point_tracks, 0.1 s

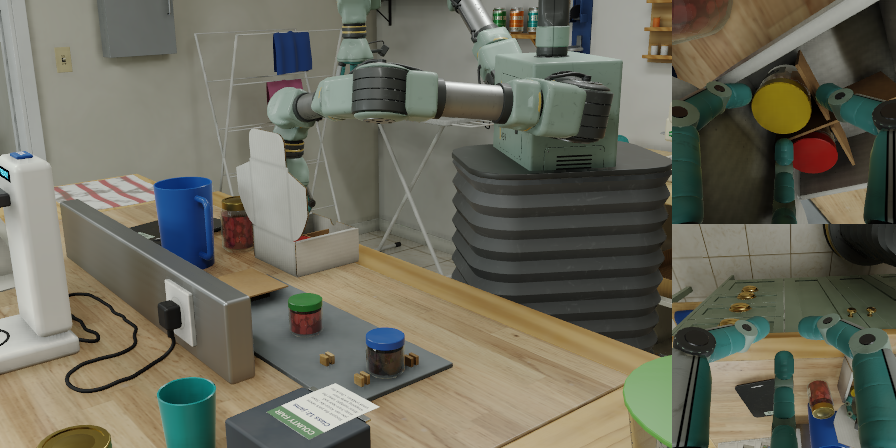R 50 -309 1904, 3 96 27, 6 27 -96, 28, tips 0 -22 146, 19 11 146, -19 11 146. L -108 4 1571, -9 95 29, 81 -10 58, 59, tips 0 38 147, 33 -19 147, -32 -19 147. Base. Camera 508, -3 -96 -28
0: (353.8, 49.3, 1.871)
1: (354.1, 97.6, 1.928)
2: (355.8, 99.9, 1.881)
3: (0.000, -0.022, 0.146)
4: (0.019, 0.011, 0.146)
5: (-0.019, 0.011, 0.146)
10: (286.4, 168.2, 1.536)
11: (298.5, 223.2, 1.594)
12: (265.6, 227.2, 1.548)
13: (0.000, 0.038, 0.147)
14: (0.033, -0.019, 0.147)
15: (-0.032, -0.019, 0.147)
base: (0.000, 0.000, 0.000)

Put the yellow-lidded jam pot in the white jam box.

0: (353.7, 49.3, 1.871)
1: (354.0, 97.6, 1.927)
2: (355.8, 99.9, 1.881)
10: (288.2, 160.8, 1.529)
11: (300.3, 216.2, 1.587)
12: (267.4, 220.2, 1.541)
13: (0.000, 0.037, 0.147)
15: (-0.033, -0.019, 0.147)
